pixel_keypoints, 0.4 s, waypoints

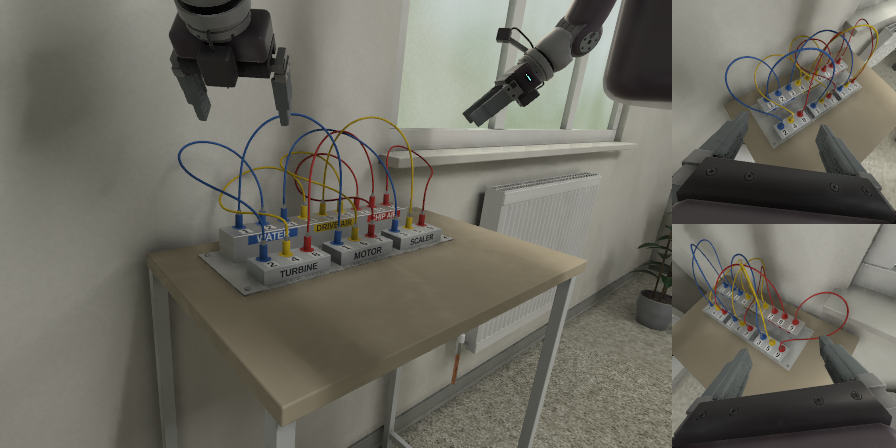R 281 -219 828, -74 59 31, 16 -29 94, 94. L -116 -145 515, 0 47 88, 100 7 -4, 94. Base. Camera 284, 6 -95 -30

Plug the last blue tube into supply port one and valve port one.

R689275499 L383200500 B500500500
